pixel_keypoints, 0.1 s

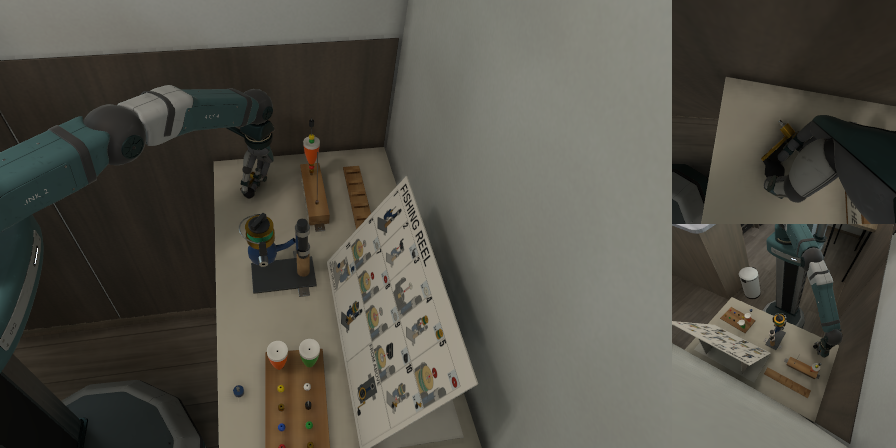R -215 -92 1296, -32 91 27, 36 -15 92, 16, tips 16 24 124, 16 66 124, 6 44 68. Base. Camera 973, 4 -63 -77

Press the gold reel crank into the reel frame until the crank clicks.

R428376500409445497419443503t500498500i499506501m500500502 B500500500
